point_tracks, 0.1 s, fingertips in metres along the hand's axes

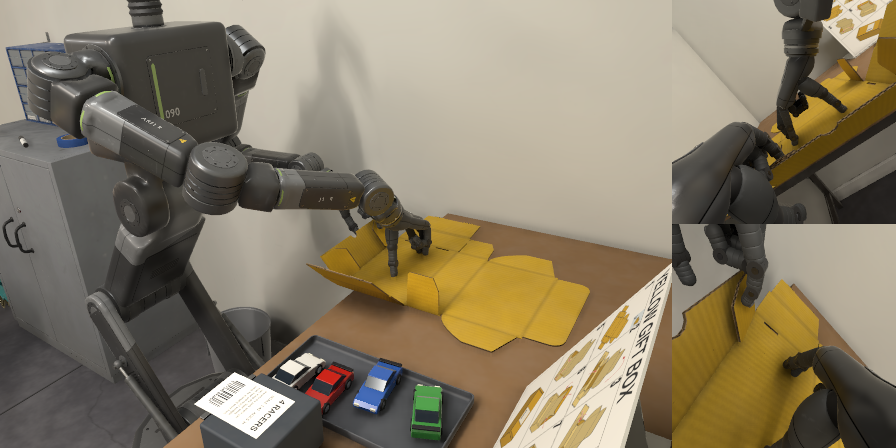R 159 79 1193, 19 92 33, 63 -37 68, 96, tips 15 -11 123, 24 106 124, 7 104 125, -10 40 67, -21 39 60. L 77 9 1302, 46 88 9, -69 28 67, 34, tips 15 -14 124, 15 -82 125, 6 -43 74, -10 -40 66, -22 -39 60. Base. Camera 1390, -5 -91 -41
0: (399.0, 207.9, 1.154)
1: (392.8, 270.4, 1.153)
2: (421.1, 248.2, 1.233)
3 thumb: (0.015, -0.011, 0.123)
4 index: (0.024, 0.106, 0.124)
5 middle: (0.007, 0.104, 0.125)
6 ring: (-0.010, 0.040, 0.067)
7 little: (-0.021, 0.039, 0.060)
10: (344.3, 182.2, 1.291)
11: (359.1, 229.9, 1.320)
12: (375.3, 223.7, 1.284)
13 thumb: (0.015, -0.014, 0.124)
14 index: (0.015, -0.082, 0.125)
15 middle: (0.006, -0.043, 0.074)
16 ring: (-0.010, -0.040, 0.066)
17 little: (-0.022, -0.039, 0.060)
base: (0.000, 0.000, 0.000)

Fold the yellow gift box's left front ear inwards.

0: (398.7, 212.4, 1.158)
1: (391.7, 274.5, 1.157)
2: (419.9, 252.8, 1.237)
3 thumb: (0.016, -0.006, 0.124)
4 index: (0.024, 0.107, 0.124)
5 middle: (0.007, 0.108, 0.125)
6 ring: (-0.010, 0.040, 0.066)
7 little: (-0.021, 0.039, 0.059)
10: (344.9, 182.3, 1.292)
11: (359.7, 230.0, 1.320)
12: (375.6, 223.9, 1.285)
14 index: (0.016, -0.078, 0.125)
15 middle: (0.006, -0.044, 0.074)
17 little: (-0.021, -0.039, 0.060)
